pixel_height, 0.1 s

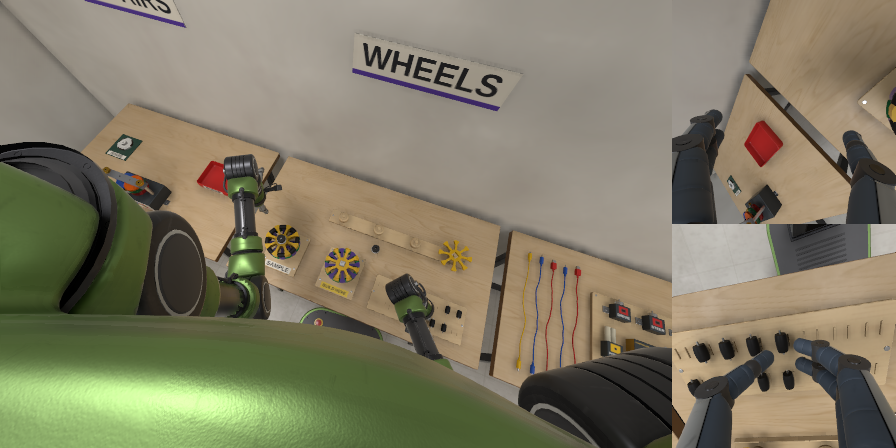R 263 970 92, 6 100 -3, -90 6 43, 22, tips 0 -20 146, 12 19 147, -12 19 147. L -264 817 490, -8 83 56, 12 56 -82, 126, tips 0 75 145, 12 -74 147, -12 -74 147. Base. Camera 1034, 0 91 40, 100 0 0

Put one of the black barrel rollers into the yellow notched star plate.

R411312052500493499499t500500499i500500500m500499499
